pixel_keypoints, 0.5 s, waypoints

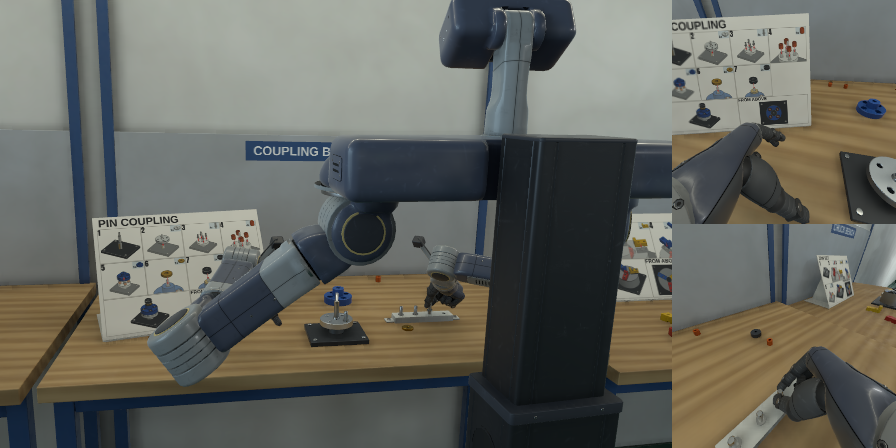R 252 208 1507, -36 70 62, 77 -14 62, 0, tips 15 36 125, 16 56 126, 7 44 67, -10 40 60, -21 40 54. L -168 207 1311, 39 76 52, 65 17 -74, 96, tips 15 9 124, 24 -103 125, 7 -103 126, -10 -40 66, -21 -39 59. Base. Camera 548, 3 -98 -20

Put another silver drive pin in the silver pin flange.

R599542486570593469574588478t501507497i501492497m500500499r500502497l500501498 L402577500440642502414623498t500500501i500500500l500500500 B500500500
